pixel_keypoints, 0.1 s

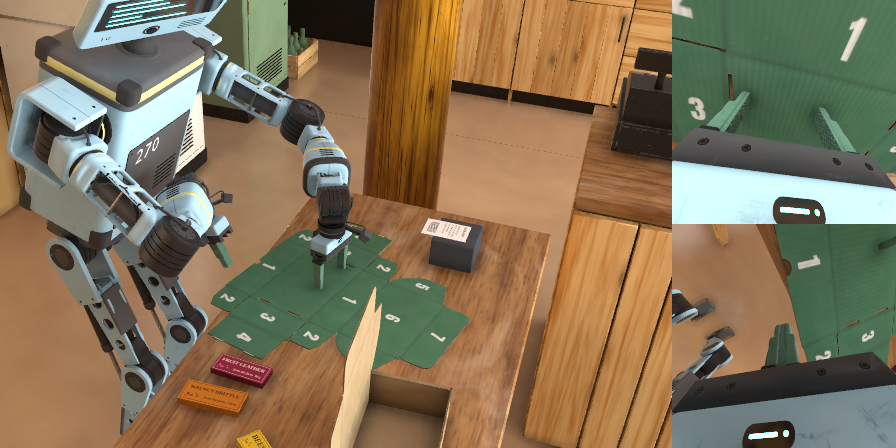R -269 92 1940, 40 81 43, 76 -3 -64, 0. L -14 122 1941, -4 85 53, -55 43 -72, 90. Base. Camera 1148, 4 -85 -53

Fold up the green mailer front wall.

R371505502390563504397563501 L495515502 B500500500
